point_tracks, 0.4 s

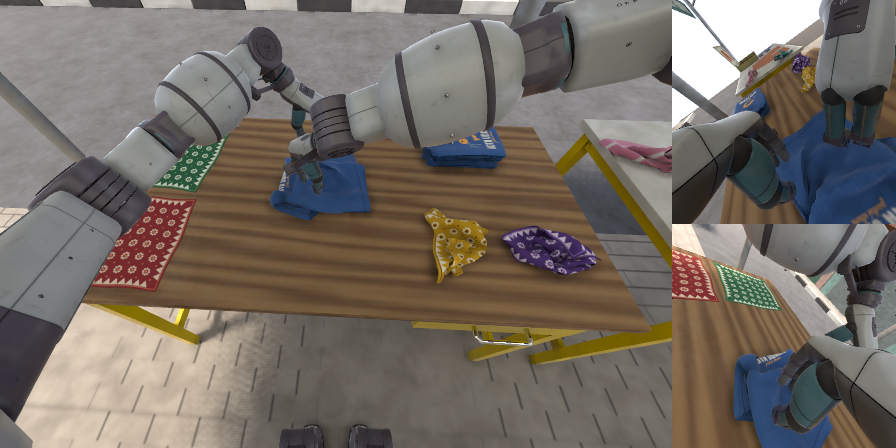R -63 -110 678, 7 54 84, -53 -69 49, 34, tips 21 31 153, 30 85 154, 6 85 154. L -59 -239 761, 0 55 83, -100 -4 3, 34, tips 21 -31 153, 30 -85 154, 6 -86 154. Base. Head 0 56. Camera 1408, 0 -56 -83
0: (302.6, 143.3, 0.577)
1: (315.8, 186.8, 0.665)
2: (305.5, 174.0, 0.691)
3: (0.021, 0.031, 0.153)
4: (0.030, 0.085, 0.154)
5: (0.006, 0.085, 0.154)
10: (311.4, 101.5, 0.661)
11: (305.1, 140.1, 0.762)
12: (323.8, 140.8, 0.761)
13: (0.021, -0.031, 0.153)
14: (0.030, -0.085, 0.154)
15: (0.006, -0.086, 0.154)
base: (0.000, 0.000, 0.000)
head: (-0.001, 0.977)

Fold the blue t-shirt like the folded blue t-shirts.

0: (319.4, 145.1, 0.582)
1: (331.4, 187.1, 0.672)
2: (316.5, 177.1, 0.693)
4: (0.030, 0.086, 0.154)
10: (322.9, 102.7, 0.666)
11: (315.2, 140.9, 0.766)
12: (333.8, 141.5, 0.765)
